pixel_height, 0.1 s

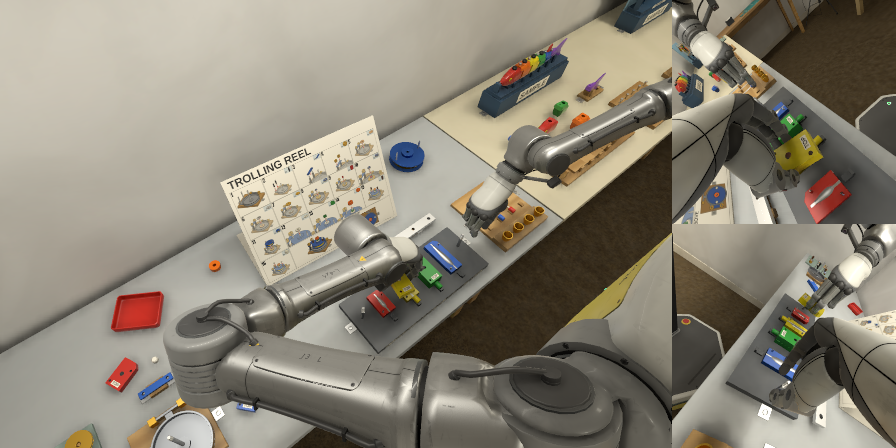R 359 845 589, 2 100 -4, -81 0 -59, 11, tips 15 31 134, 17 70 136, 7 47 80, -11 43 71. L 141 846 451, -1 100 -2, -89 -2 -45, 34, tips 14 -25 134, 25 -76 135, 7 -76 135, -11 -47 60. Base. Camera 952, 0 81 58, 100 1 0

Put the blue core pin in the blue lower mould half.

R494214107502499501499t500500500i500500500m500500500r500500500 L403274079502481499485t500477494i499511497m499513496r500501500 B500500500
